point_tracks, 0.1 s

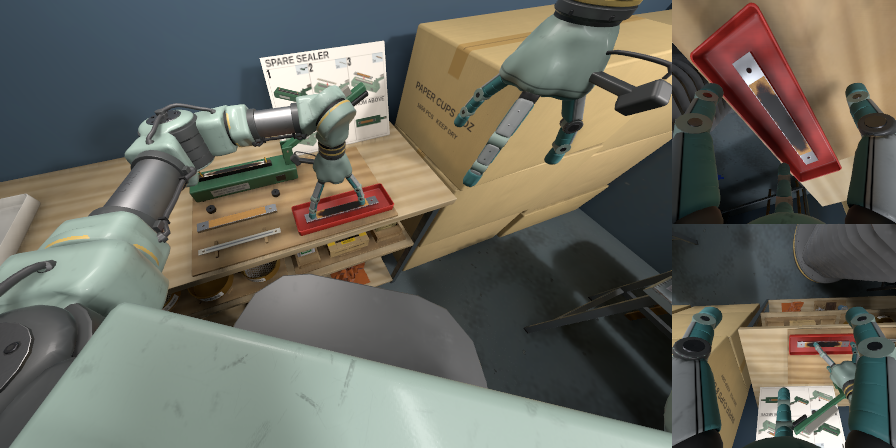R 239 -114 337, 0 56 83, -98 -17 12, 142, tips 0 -82 147, 71 41 147, -71 41 147. L -9 -76 623, 0 56 83, -33 -78 53, 142, tips 0 83 147, 71 -41 147, -70 -41 147. Base. Camera 544, 0 -56 -83
0: (560.3, 52.0, 0.238)
1: (552.9, 154.5, 0.327)
2: (438.4, 140.5, 0.346)
3: (0.000, -0.082, 0.147)
4: (0.071, 0.041, 0.147)
5: (-0.071, 0.041, 0.147)
10: (331.2, 161.5, 0.524)
11: (323.1, 176.2, 0.666)
12: (341.9, 218.0, 0.580)
13: (0.000, 0.083, 0.147)
14: (0.071, -0.041, 0.147)
15: (-0.070, -0.041, 0.147)
base: (0.000, 0.000, 0.000)

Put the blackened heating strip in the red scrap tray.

0: (560.3, 52.1, 0.238)
1: (552.9, 154.5, 0.327)
2: (438.4, 140.5, 0.346)
10: (327.8, 154.8, 0.512)
11: (320.3, 171.2, 0.654)
12: (339.1, 213.2, 0.568)
13: (0.000, 0.080, 0.147)
14: (0.070, -0.040, 0.147)
15: (-0.069, -0.040, 0.147)
